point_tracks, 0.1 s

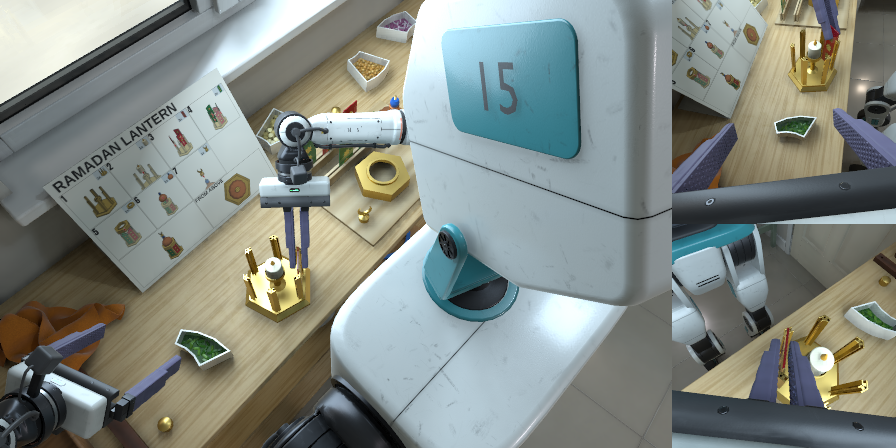R -74 73 941, 2 94 33, -100 3 -2, 12. L -313 194 738, 25 -16 96, 93 32 -19, 128. Base. Camera 978, 0 -51 -86
0: (295.1, 201.9, 0.901)
1: (305.9, 259.7, 0.941)
2: (289.8, 260.1, 0.941)
10: (73.8, 385.6, 0.623)
11: (174.6, 365.9, 0.724)
12: (93.7, 330.8, 0.752)
base: (0.000, 0.000, 0.000)

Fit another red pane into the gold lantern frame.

0: (294.4, 196.3, 0.885)
1: (305.5, 255.3, 0.925)
2: (289.0, 255.8, 0.924)
10: (73.7, 385.6, 0.623)
11: (174.6, 365.9, 0.724)
12: (93.7, 330.7, 0.752)
